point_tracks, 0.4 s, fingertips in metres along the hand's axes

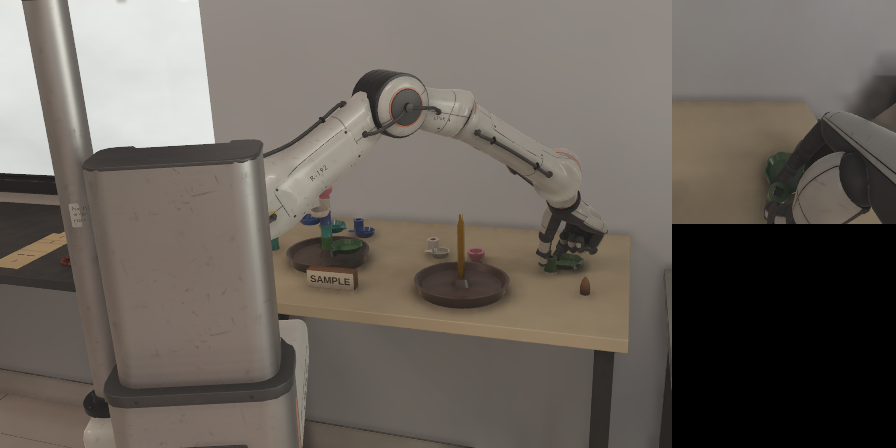R 479 69 1658, -15 80 58, 82 -23 53, 12, tips 21 41 177, 22 87 179, 9 62 105, -14 57 94, -30 56 85. Camera 668, -6 -94 -32
0: (569.8, 210.3, 1.588)
1: (546.8, 255.9, 1.649)
2: (556.5, 252.3, 1.666)
3 thumb: (0.021, 0.041, 0.177)
4 index: (0.022, 0.087, 0.179)
5 middle: (0.009, 0.062, 0.105)
6 ring: (-0.014, 0.057, 0.094)
7 little: (-0.030, 0.056, 0.085)

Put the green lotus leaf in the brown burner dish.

0: (569.8, 210.4, 1.588)
1: (548.6, 255.3, 1.653)
2: (554.7, 253.0, 1.663)
3 thumb: (0.023, 0.069, 0.168)
4 index: (0.026, 0.059, 0.168)
5 middle: (0.009, 0.061, 0.100)
6 ring: (-0.014, 0.057, 0.090)
7 little: (-0.029, 0.056, 0.081)
